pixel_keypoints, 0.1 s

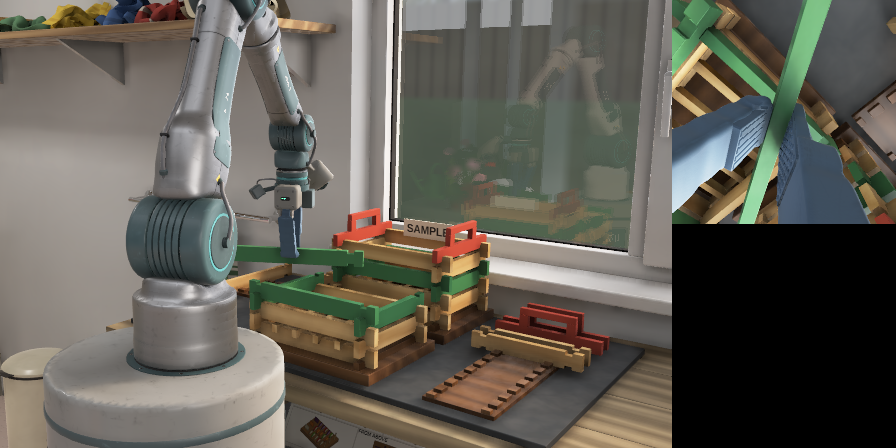R -91 61 1516, -1 98 20, 15 -19 97, 11. Base. Camera 526, 1 -98 -18

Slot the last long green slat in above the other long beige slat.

R481457492479546495483542487 B500500500
